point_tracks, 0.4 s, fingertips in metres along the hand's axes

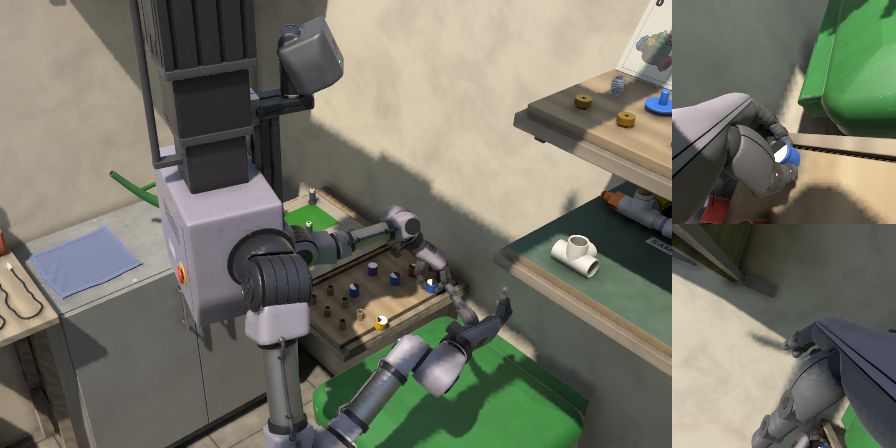R 291 140 1584, -3 -73 69, 98 12 17, 96, tips 15 -12 123, 26 105 124, 5 106 125, -16 106 122, -40 102 103. L 261 172 2133, 0 82 57, -98 -12 17, 20, tips 14 -32 123, 22 -67 125, 5 -67 125, -11 -40 60, -27 -37 55. Base. Camera 1385, 0 -82 -57
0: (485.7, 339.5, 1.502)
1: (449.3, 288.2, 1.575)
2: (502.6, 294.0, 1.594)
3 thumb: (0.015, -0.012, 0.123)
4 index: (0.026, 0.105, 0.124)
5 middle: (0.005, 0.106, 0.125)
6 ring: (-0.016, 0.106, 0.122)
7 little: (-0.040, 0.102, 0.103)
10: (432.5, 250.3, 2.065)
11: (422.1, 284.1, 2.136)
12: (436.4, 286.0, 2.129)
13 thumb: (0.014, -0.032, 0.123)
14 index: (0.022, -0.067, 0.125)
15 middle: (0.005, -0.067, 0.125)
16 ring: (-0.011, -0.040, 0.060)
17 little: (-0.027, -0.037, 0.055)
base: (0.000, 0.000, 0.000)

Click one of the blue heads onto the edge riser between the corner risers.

10: (432.7, 248.3, 2.061)
11: (424.9, 282.6, 2.131)
12: (433.9, 283.8, 2.127)
13 thumb: (0.022, -0.076, 0.097)
14 index: (0.020, -0.041, 0.114)
15 middle: (0.005, -0.042, 0.112)
16 ring: (-0.011, -0.041, 0.058)
17 little: (-0.027, -0.038, 0.053)
